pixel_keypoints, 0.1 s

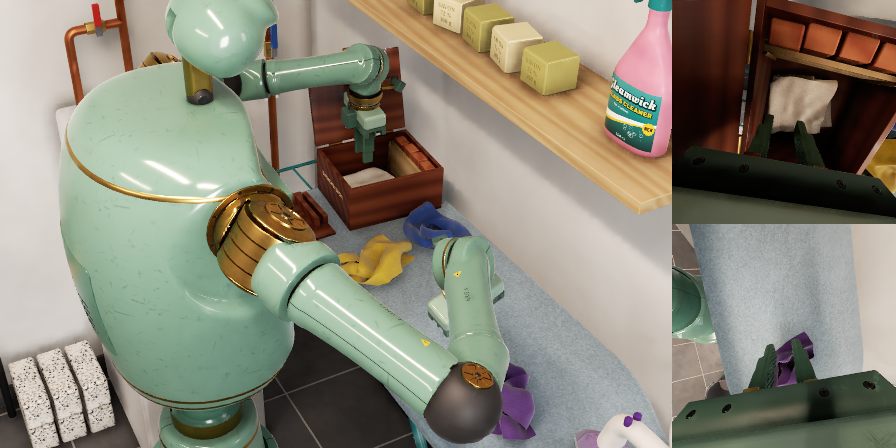R 209 163 1525, 14 51 85, 81 -55 19, 23. L 58 -151 2006, 0 76 65, 38 60 -71, 30. Base. Camera 2016, -1 -82 -58

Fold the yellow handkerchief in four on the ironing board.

R628601500 L526316495531397496522378496
